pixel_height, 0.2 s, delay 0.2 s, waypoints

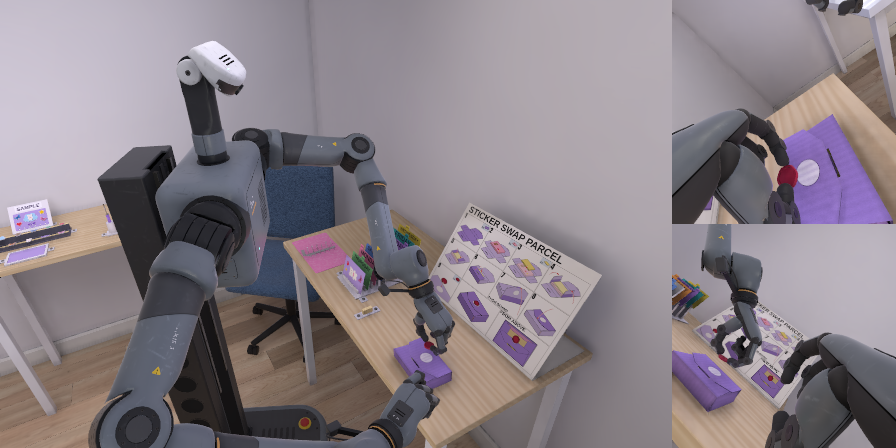R 134 740 533, 47 74 48, 51 -67 54, 17, tips 17 23 107, 26 70 109, 6 44 75, -13 41 67. L 201 795 735, 0 100 1, -57 0 82, 9, tips 17 -27 108, 25 -62 109, 6 -44 67, -13 -42 59. Base. Camera 852, -2 50 86, 100 5 0

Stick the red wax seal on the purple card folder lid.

R419402112500500500501t500500500i500500500m500500500r500500500 L433347058500500499491t502498499i500504499m500500499r500500500
